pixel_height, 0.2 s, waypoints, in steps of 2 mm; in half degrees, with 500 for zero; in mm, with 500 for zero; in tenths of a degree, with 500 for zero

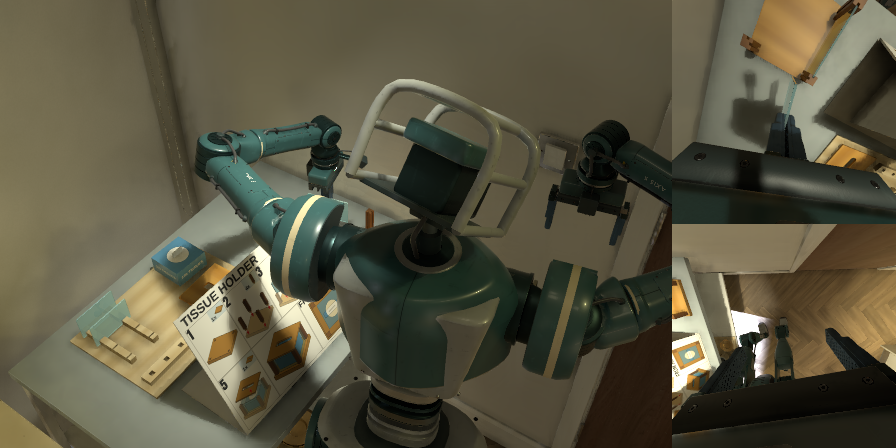R 440 984 1001, 0 100 0, 92 0 -39, 110. L -53 1201 1340, 0 100 -1, -37 -1 -93, 2. Base. Camera 2117, -2 69 72, 100 3 0

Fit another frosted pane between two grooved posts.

R580229566 L349197460500513499498 B500500500
